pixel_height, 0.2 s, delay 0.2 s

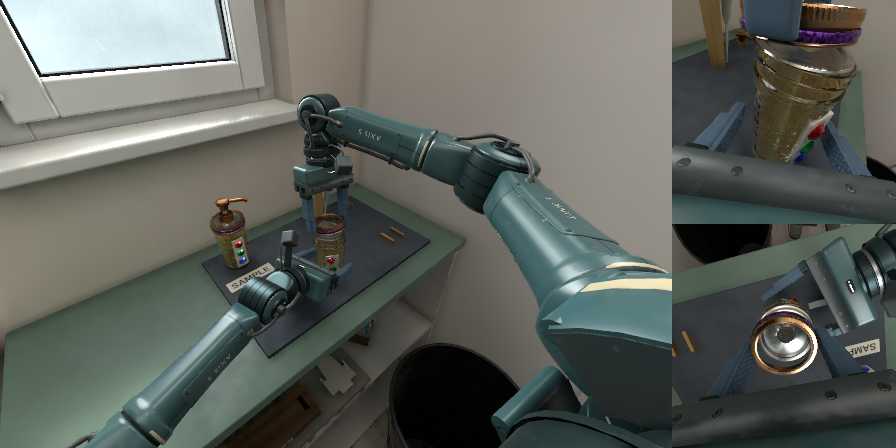R -18 345 488, 5 98 -18, -77 -8 -64, 72. L -15 442 472, 49 34 80, 85 0 -52, 86. Base. Head -31 36. Camera 501, 0 59 81, 100 0 0

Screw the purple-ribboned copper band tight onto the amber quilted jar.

R328223154498500499494 L328260057 B500500500
